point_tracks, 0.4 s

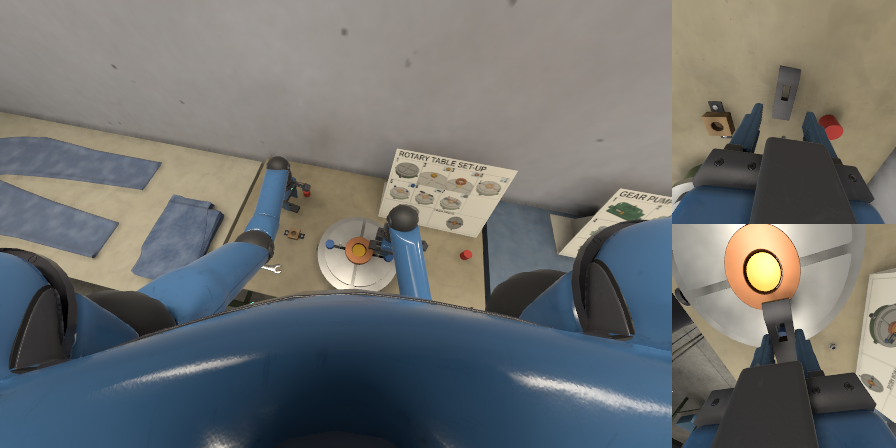R 171 82 780, 0 42 91, 29 -87 40, 32. L -195 -97 962, 0 43 91, 39 -83 39, 59. Base. Camera 890, 0 -42 -91
0: (392.1, 233.6, 0.672)
1: (382.6, 253.4, 0.770)
2: (385.6, 239.9, 0.791)
10: (283.9, 184.3, 0.854)
11: (293.8, 193.4, 0.978)
12: (285.3, 207.9, 0.947)
base: (0.000, 0.000, 0.000)

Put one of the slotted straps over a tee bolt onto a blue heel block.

0: (393.8, 237.6, 0.672)
1: (385.2, 252.7, 0.777)
2: (386.0, 247.4, 0.785)
10: (283.8, 184.2, 0.854)
11: (293.8, 193.3, 0.978)
12: (285.2, 207.9, 0.947)
